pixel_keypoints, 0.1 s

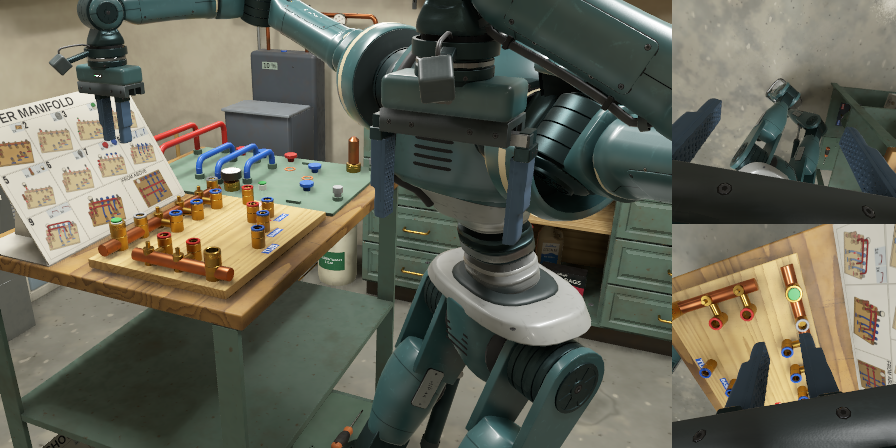R -388 -158 1153, 1 93 38, -88 -17 44, 29. L 96 -8 573, 0 93 38, -85 -19 48, 110. Base. Camera 1399, 0 -92 -39

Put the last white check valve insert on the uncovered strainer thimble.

R273263500 L616279500 B502528475
